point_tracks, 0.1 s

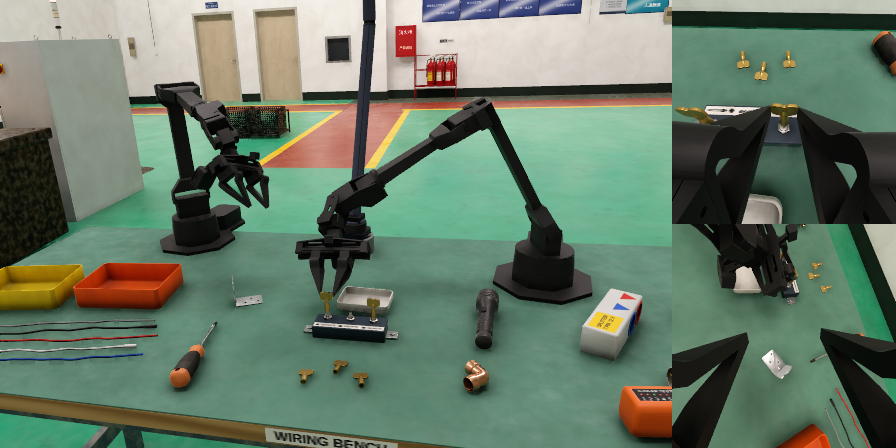R -171 -44 1115, 46 86 -21, -42 0 -91, 66. L -16 130 1020, -11 85 -52, -97 2 23, 24. Camera 1391, -5 -94 -33
0: (230.8, 155.3, 1.141)
1: (265.4, 203.0, 1.154)
2: (242.8, 201.6, 1.076)
10: (333.5, 236.7, 1.082)
11: (315.7, 289.7, 1.025)
12: (337.6, 290.0, 1.015)

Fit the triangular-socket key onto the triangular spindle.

0: (230.8, 155.3, 1.141)
1: (265.4, 203.0, 1.154)
2: (242.9, 201.6, 1.076)
10: (333.3, 237.9, 1.083)
11: (316.8, 290.8, 1.025)
12: (336.4, 291.2, 1.016)
